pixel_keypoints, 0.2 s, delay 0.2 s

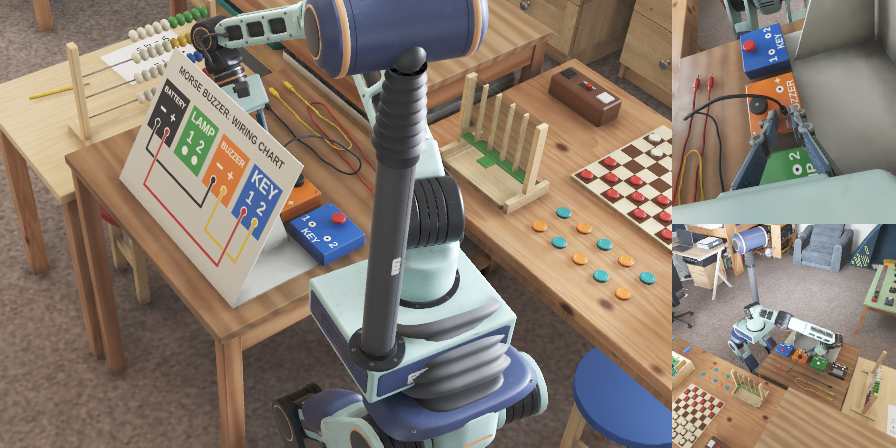R -138 -107 2026, 35 92 19, -80 40 -45, 22. Base. Camera 2110, 4 -72 -69

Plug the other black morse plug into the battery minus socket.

R405313497438392499417406497 B500500500
